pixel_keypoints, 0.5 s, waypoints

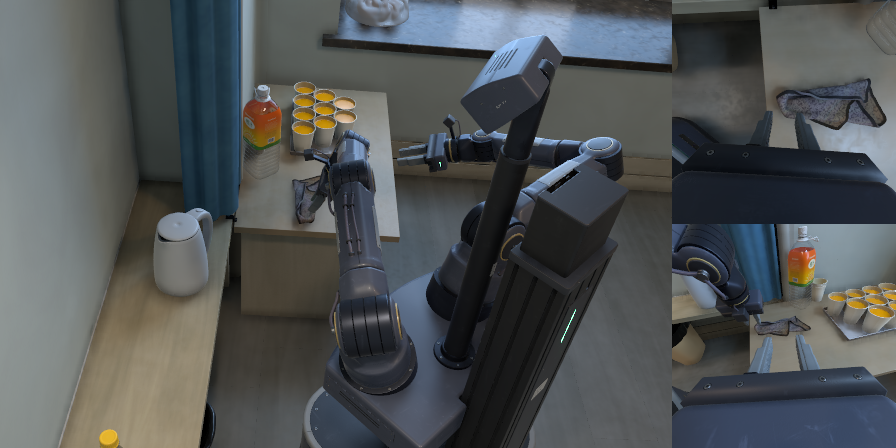R 181 -180 2019, -94 11 32, 17 -65 74, 33. L -58 -57 2032, -45 62 64, 15 -65 74, 32. Camera 1403, 9 -74 -67

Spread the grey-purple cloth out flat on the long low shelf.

R609390500 L487448520469484516467500519
